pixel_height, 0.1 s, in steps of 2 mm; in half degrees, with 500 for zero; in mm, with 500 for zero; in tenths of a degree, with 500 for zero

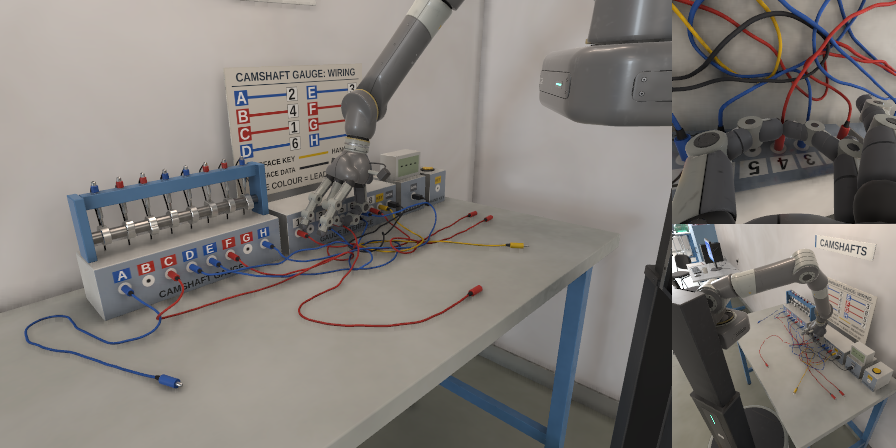R 0 353 1016, -22 96 -17, -66 -27 -70, 0, tips 0 -13 159, 30 95 176, 0 8 161, -30 94 176. Base. Camera 1255, -1 33 95, 100 4 0

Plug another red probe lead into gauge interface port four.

R341224451500500500501t500507495i500504498m500491494r500506498 B500500500
